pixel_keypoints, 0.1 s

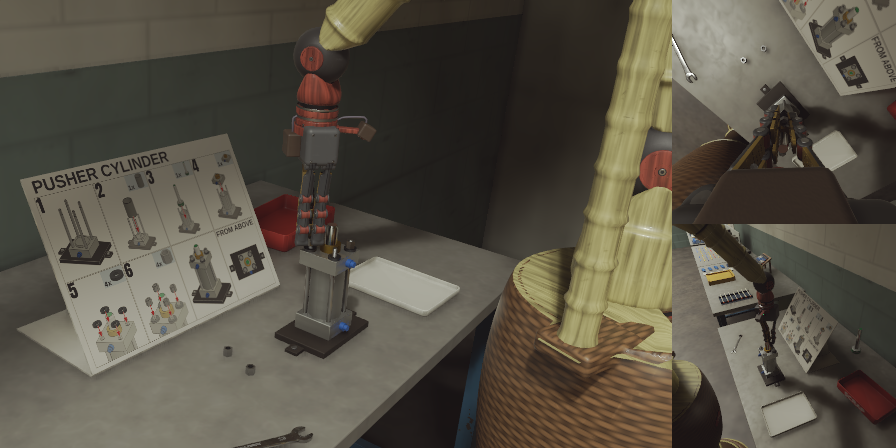R -45 11 1188, -9 93 37, -29 -38 88, 12. Base. Camera 641, 9 -92 -37

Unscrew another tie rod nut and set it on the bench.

R478403498477514502467505495 B500500500
